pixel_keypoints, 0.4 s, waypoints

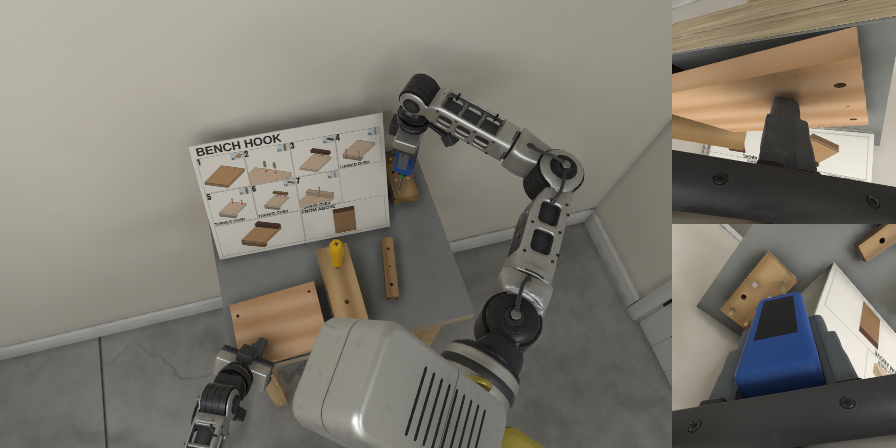R 156 -152 1251, 0 44 90, -36 84 -41, 42. L -162 261 1224, 25 -31 92, -94 -31 15, 0. Base. Camera 1253, 0 -44 -90

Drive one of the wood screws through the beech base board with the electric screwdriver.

R577337482573373482566401485 L404723505421675505431682504 B500500500
